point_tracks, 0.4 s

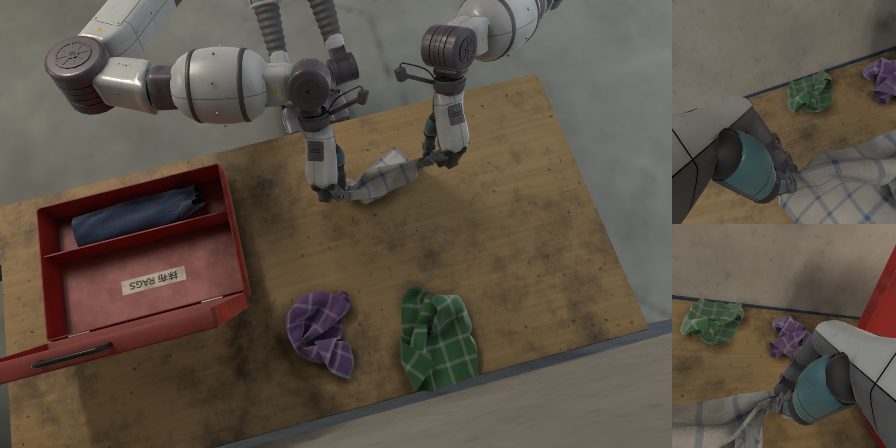R 10 -84 1116, 29 33 90, -21 94 -27, 0, tips 21 50 154, 29 68 155, 6 63 155. L 216 -152 1133, -15 37 92, -43 -86 28, 0, tips 22 -47 154, 31 -63 155, 6 -62 154. Base. Camera 2020, -4 -29 -96
0: (322.2, 161.9, 1.009)
1: (340.2, 181.3, 1.119)
2: (338.3, 189.5, 1.114)
3: (0.021, 0.050, 0.154)
4: (0.029, 0.068, 0.155)
5: (0.006, 0.063, 0.155)
10: (449.5, 126.9, 1.023)
11: (428.3, 152.4, 1.136)
12: (432.6, 159.6, 1.131)
13: (0.022, -0.047, 0.154)
14: (0.031, -0.063, 0.155)
15: (0.006, -0.062, 0.154)
base: (0.000, 0.000, 0.000)

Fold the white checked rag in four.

0: (344.5, 181.4, 1.036)
1: (360.2, 198.7, 1.146)
2: (358.4, 206.9, 1.140)
3: (0.025, 0.083, 0.139)
4: (0.029, 0.047, 0.145)
5: (0.007, 0.052, 0.149)
10: (468.9, 147.2, 1.050)
11: (446.3, 170.3, 1.163)
12: (450.6, 177.4, 1.157)
13: (0.025, -0.083, 0.139)
14: (0.028, -0.040, 0.145)
15: (0.006, -0.054, 0.149)
